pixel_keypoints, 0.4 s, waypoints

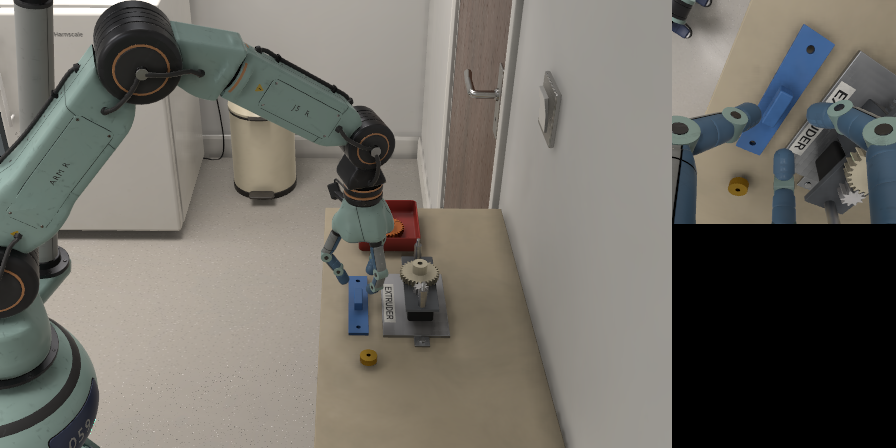R 42 84 1377, 1 83 55, 100 0 -2, 40, tips 0 -28 146, 24 14 146, -24 14 146. Base. Camera 890, 0 -83 -55

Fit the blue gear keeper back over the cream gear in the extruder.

R525492505508584504542584504t500499500i500499500m500500501 B500500500
